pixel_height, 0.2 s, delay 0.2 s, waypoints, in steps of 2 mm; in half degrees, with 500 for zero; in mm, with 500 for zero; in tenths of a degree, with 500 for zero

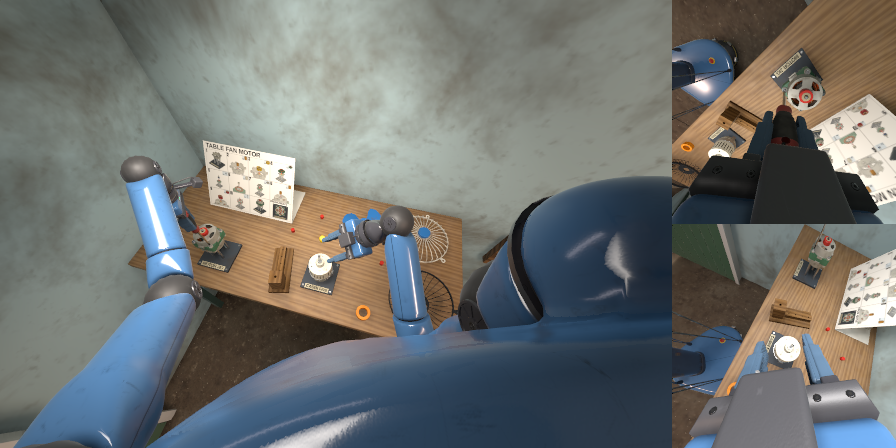R -15 626 311, -69 72 5, -25 -30 92, 50. L -464 647 416, 0 100 -1, -42 1 91, 31. Base. Camera 1752, 0 84 54, 100 0 0

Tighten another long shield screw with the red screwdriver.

R330249563500501500500 L189223550500430500469 B500500500
